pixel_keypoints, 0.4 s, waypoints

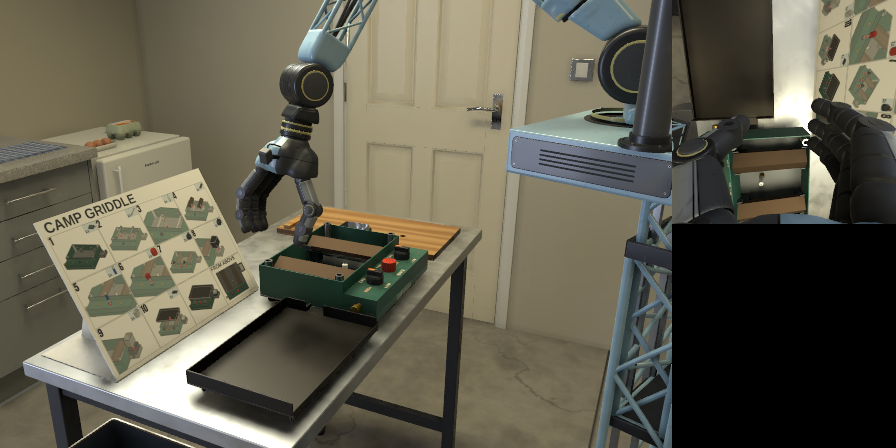R -118 6 1233, -22 96 15, -86 -27 44, 80, tips 0 -59 176, 30 44 178, 0 44 178, -30 47 178. Base. Camera 611, -1 -94 -33

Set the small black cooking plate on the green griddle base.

R428422473439521467410516459t500516500i500481500m500481500r500481500 B500500500
